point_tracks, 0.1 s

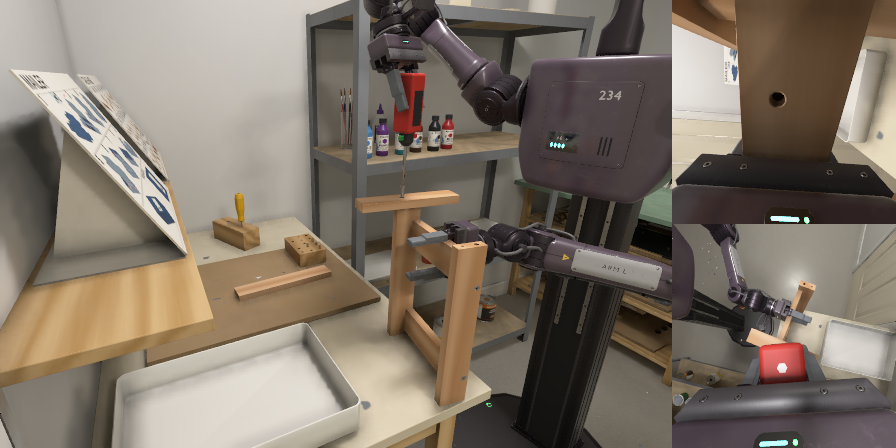R 141 -229 724, 27 96 7, -72 25 -65, 42. L 145 66 707, -95 14 -27, 3 93 36, 59. Base. Camera 574, -1 -93 -36
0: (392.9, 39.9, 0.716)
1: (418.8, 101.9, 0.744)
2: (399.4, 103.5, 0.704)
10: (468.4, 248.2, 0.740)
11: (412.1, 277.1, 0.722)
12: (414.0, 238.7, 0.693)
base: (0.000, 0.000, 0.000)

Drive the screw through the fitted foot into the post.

0: (392.2, 42.9, 0.718)
1: (416.9, 104.6, 0.742)
2: (400.3, 106.1, 0.709)
10: (468.3, 251.4, 0.744)
11: (412.6, 278.1, 0.724)
12: (413.9, 244.7, 0.700)
